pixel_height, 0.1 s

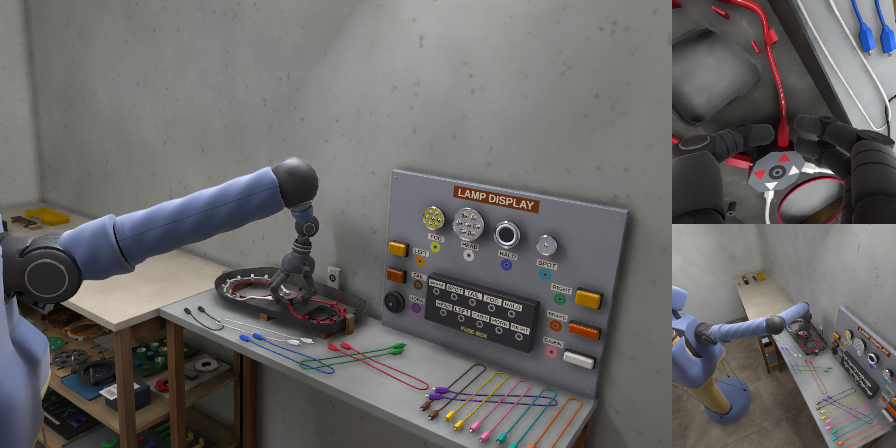R -116 785 1782, -19 98 -5, -93 -19 -30, 23, tips 0 -23 159, 15 21 160, -15 24 160. Base. Camera 832, 1 28 96, 100 -4 0

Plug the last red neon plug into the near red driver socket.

R291298062503486498502t500499500i500501500m500500499 B500500500
